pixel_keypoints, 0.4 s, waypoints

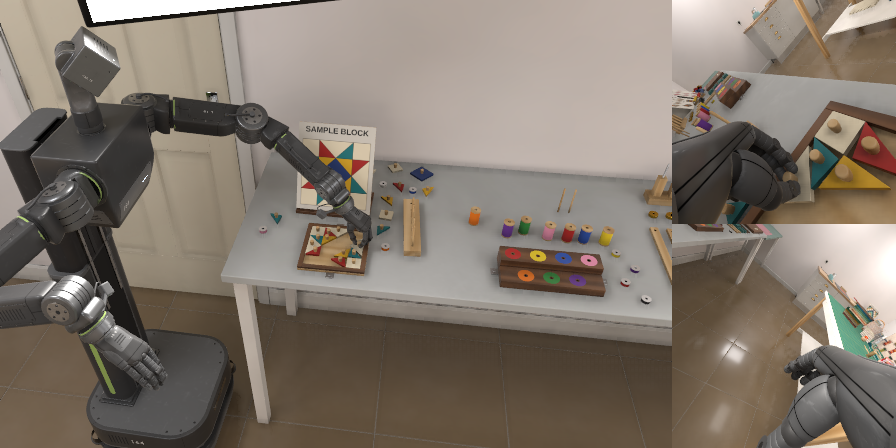R -380 283 1132, 1 76 65, 93 22 -27, 81, tips 13 -10 103, 18 89 104, 3 90 105, -11 90 102, -24 88 86. L 68 56 1739, 1 76 65, -91 -25 31, 6, tips 13 -30 104, 20 -48 105, 6 -49 105, -8 -34 53, -17 -33 48. Base. Camera 1200, -1 -76 -65

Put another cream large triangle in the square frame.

R291656500284704500327726500t500500500 L522484495518529494524532496t501495499i500502499m500502499r500499498l500499498 B500500500
